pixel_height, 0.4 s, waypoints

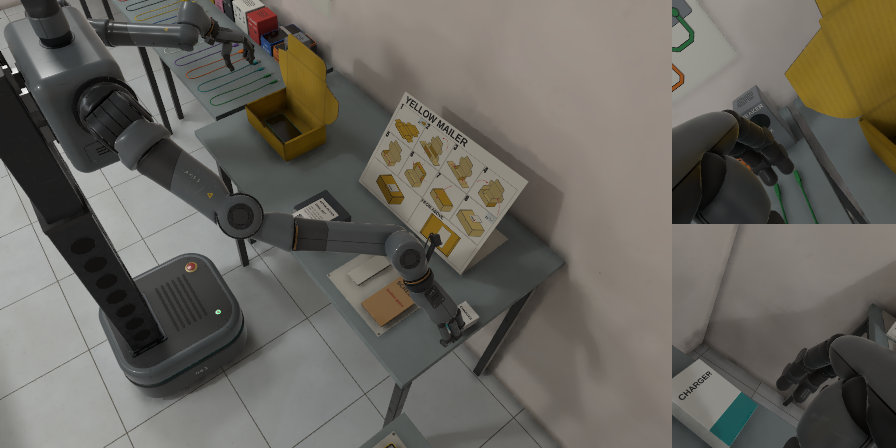R 253 1049 540, 10 99 8, 63 0 -78, 67, tips 17 5 123, 27 89 125, 6 89 124, -16 89 121. L -300 980 1427, 11 99 -2, -80 8 -60, 50, tips 17 -13 123, 27 -80 125, 6 -80 125, -16 -80 121. Base. Camera 1125, 1 79 61, 100 -1 0

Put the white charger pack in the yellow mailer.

R451311086499506500503t500499500i500501500m500501500r500501500 L240062144500500500499t500500500i500500500r500500500 B500500501
